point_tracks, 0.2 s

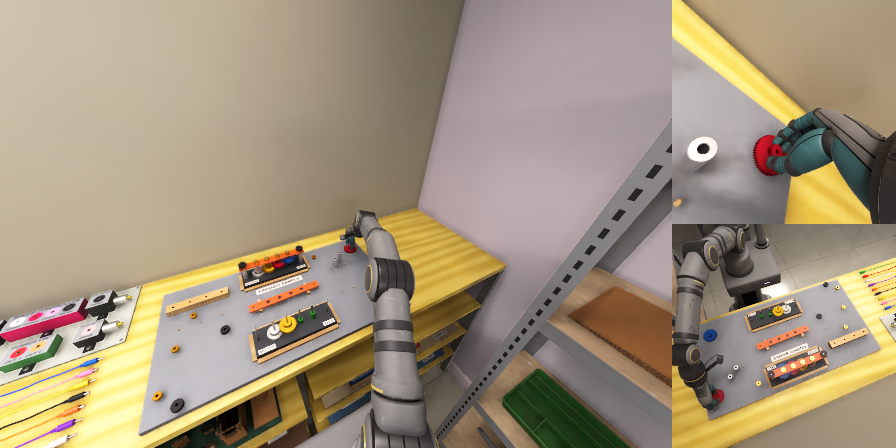R 61 90 932, 0 83 55, -24 -53 81, 15, tips 13 25 105, 20 52 106, 5 53 106. Base. Camera 624, 0 -83 -55
0: (350.7, 220.4, 0.866)
1: (350.9, 247.3, 0.918)
2: (348.4, 242.1, 0.947)
3: (0.013, 0.025, 0.105)
4: (0.020, 0.052, 0.106)
5: (0.005, 0.053, 0.106)
base: (0.000, 0.000, 0.000)

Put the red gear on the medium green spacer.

0: (350.7, 220.5, 0.867)
1: (350.3, 246.2, 0.925)
2: (348.9, 243.3, 0.941)
3: (0.013, 0.029, 0.105)
4: (0.020, 0.048, 0.105)
5: (0.005, 0.047, 0.105)
